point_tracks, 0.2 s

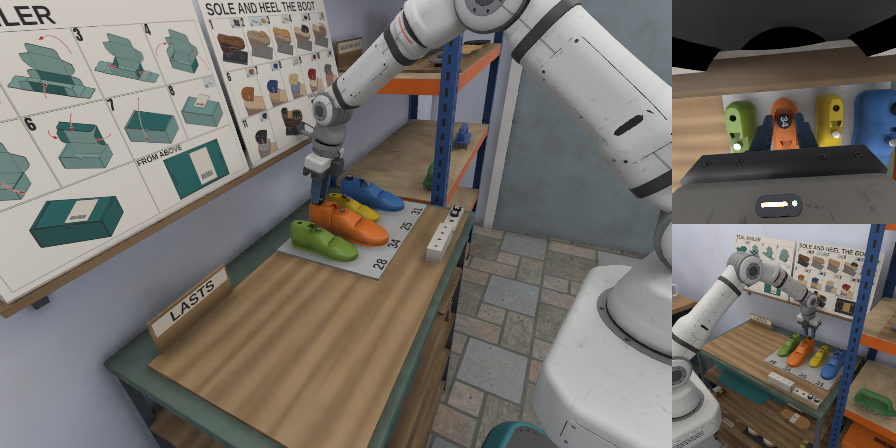R -43 -74 889, -16 78 60, 47 -48 74, 30. Base. Camera 501, -7 -86 -51
0: (324.7, 151.1, 0.817)
1: (312.9, 198.1, 0.871)
2: (323.0, 189.9, 0.908)
base: (0.000, 0.000, 0.000)

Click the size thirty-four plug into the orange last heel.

0: (323.5, 148.2, 0.815)
1: (311.6, 195.5, 0.869)
2: (321.8, 187.3, 0.906)
